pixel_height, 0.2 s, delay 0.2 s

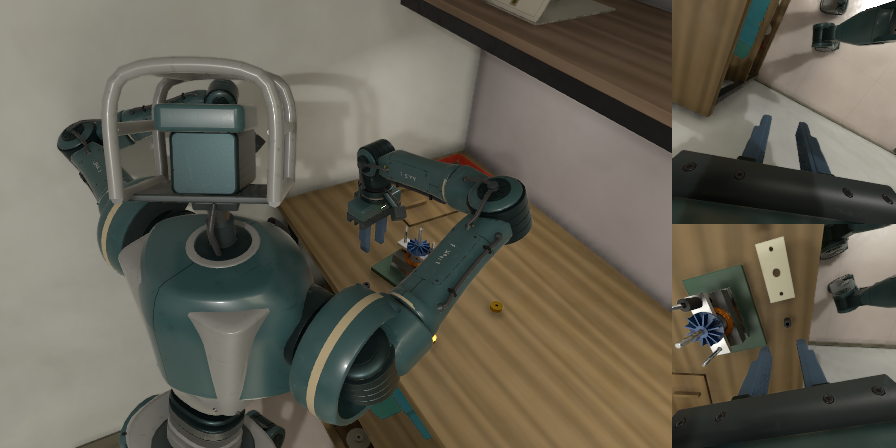R 82 777 921, 0 100 0, -75 0 -67, 32. L -224 709 1037, 0 100 0, -75 0 -66, 32. Base. Camera 930, 0 62 78, 100 -1 0

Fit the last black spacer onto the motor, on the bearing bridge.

R366270069500500501500 L233183221 B500500500
